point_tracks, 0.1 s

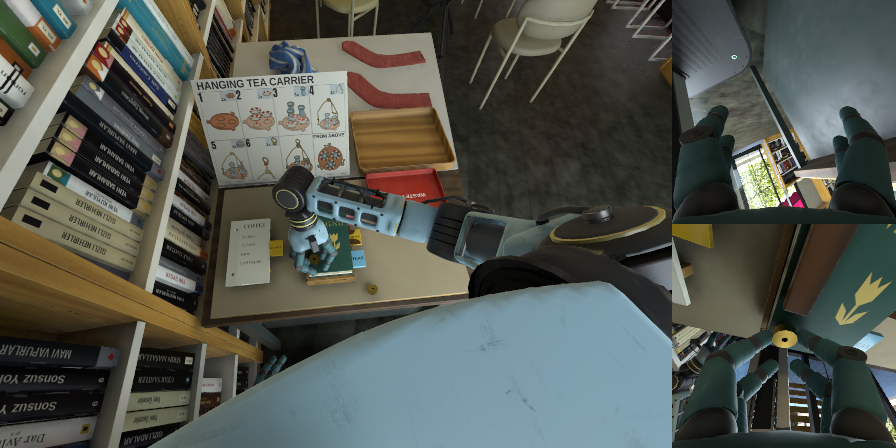R -48 95 696, 14 73 66, 91 -36 20, 22, tips 19 -18 131, 19 20 131, -19 14 130, -19 -15 130. L -137 427 770, 52 -14 84, -30 -95 2, 112, tips 19 66 131, 19 -66 131, -19 -66 131, -19 66 131. Base. Head -27 60. Camera 1530, 0 -50 -87
0: (304.6, 226.1, 0.616)
1: (307.0, 265.8, 0.691)
2: (323.1, 259.0, 0.700)
3: (0.019, -0.018, 0.131)
4: (0.019, 0.020, 0.131)
5: (-0.019, 0.014, 0.130)
6: (-0.019, -0.015, 0.130)
10: (248.7, 414.6, 0.669)
11: (276.2, 359.2, 0.772)
12: (290.7, 406.9, 0.769)
13: (0.019, 0.066, 0.131)
14: (0.019, -0.066, 0.131)
15: (-0.019, -0.066, 0.131)
16: (-0.019, 0.066, 0.131)
base: (0.000, 0.000, 0.000)
head: (-0.475, 1.051)

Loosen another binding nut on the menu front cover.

0: (299.5, 230.0, 0.611)
1: (315.1, 264.0, 0.693)
2: (321.0, 255.7, 0.704)
3: (0.019, -0.005, 0.126)
4: (0.019, -0.002, 0.123)
5: (-0.019, -0.001, 0.123)
6: (-0.019, 0.000, 0.123)
head: (-0.474, 1.049)
